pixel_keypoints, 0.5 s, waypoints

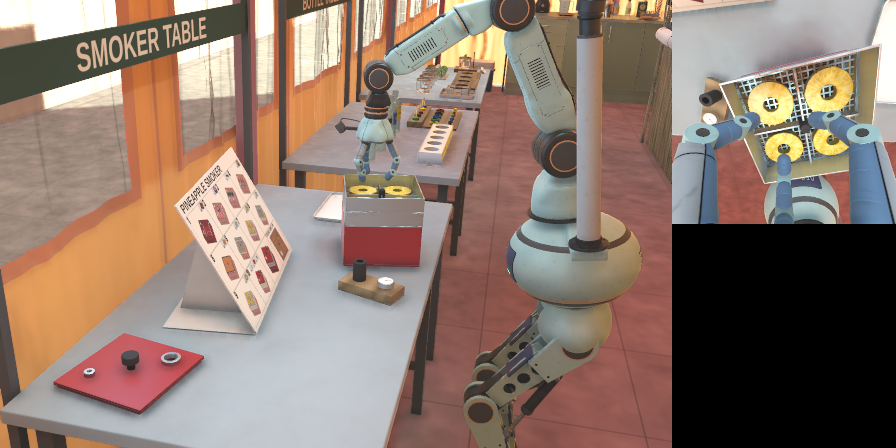R 95 -130 1832, -3 93 37, 67 -25 70, 62, tips 0 -39 147, 34 20 147, -34 20 146. Base. Camera 785, 2 -93 -37

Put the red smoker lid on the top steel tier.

R538356500524429498546419501t500500500i500500500m499500500 B504517500
